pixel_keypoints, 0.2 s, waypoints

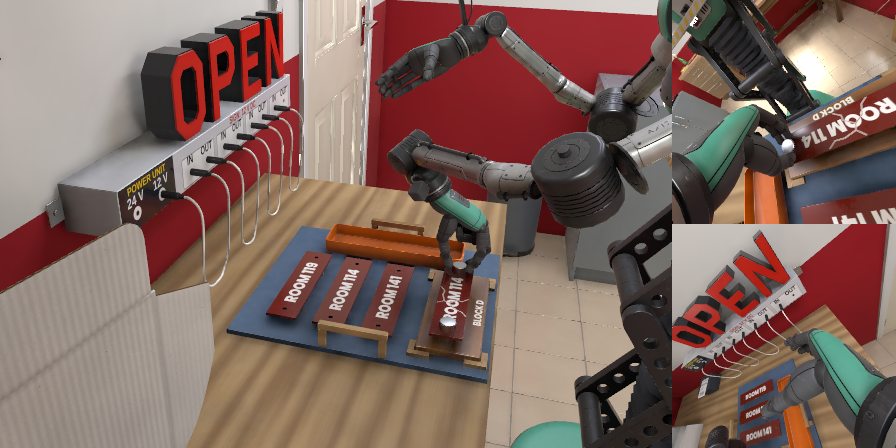R 137 -290 1274, -51 69 -51, -72 -2 69, 96, tips 15 -12 123, 21 106 124, 4 106 125, -13 107 122, -28 104 102. L 222 68 1136, -3 89 45, -99 -9 12, 20, tips 15 -29 125, 24 -64 126, 6 -64 126, -10 -40 66, -21 -39 59. Base. Camera 633, 2 -89 -45

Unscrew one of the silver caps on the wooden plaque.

R592236500 L630465500615555499628556501t503477491i499511495m500510494r500500497l500500497 B500500500
